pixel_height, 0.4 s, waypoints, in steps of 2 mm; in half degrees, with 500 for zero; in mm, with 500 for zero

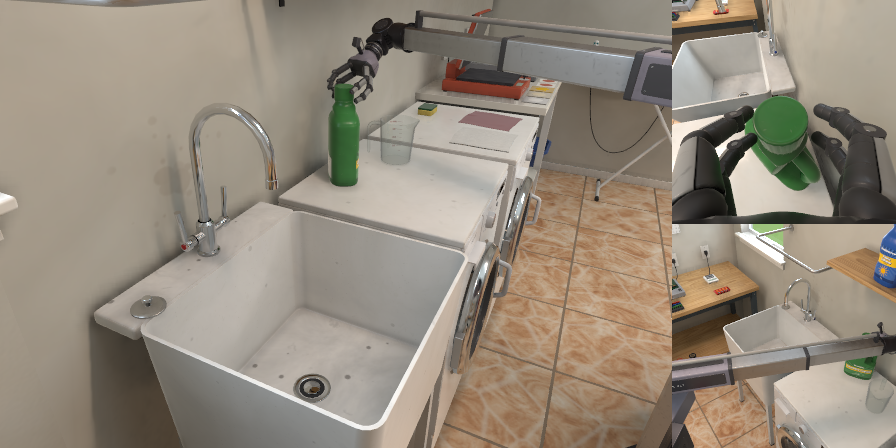R 26 344 1433, -52 58 -63, -77 -1 63, 66, tips 18 -41 147, 18 41 147, -18 41 147, -18 -41 146. Camera 1462, 0 48 88, 100 -1 0

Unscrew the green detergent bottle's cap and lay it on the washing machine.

R342092558499563499499t500499500i500500500m500499500r500501500
